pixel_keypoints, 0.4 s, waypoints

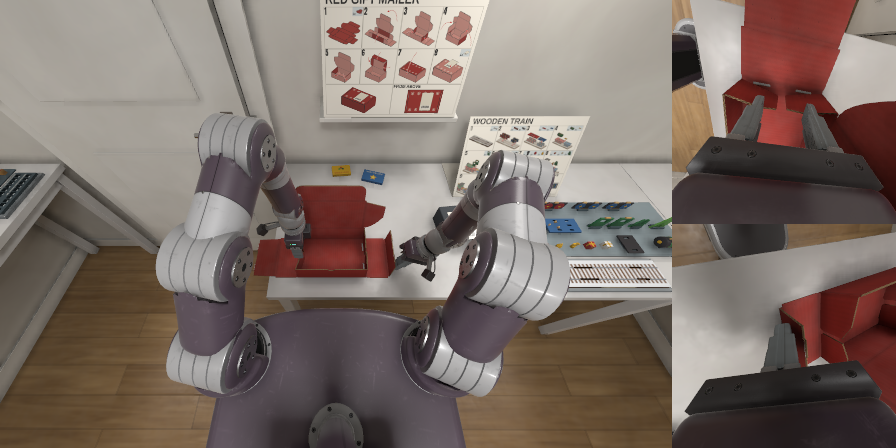R 198 133 823, -47 48 74, -88 -25 -40, 0. L -119 72 821, 0 53 85, -1 -85 53, 55. Base. Head 0 57. Camera 809, 0 -54 -84

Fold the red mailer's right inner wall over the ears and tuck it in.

R586538505563561506556558502 L457506508463518510462552503 B500501500 E501497
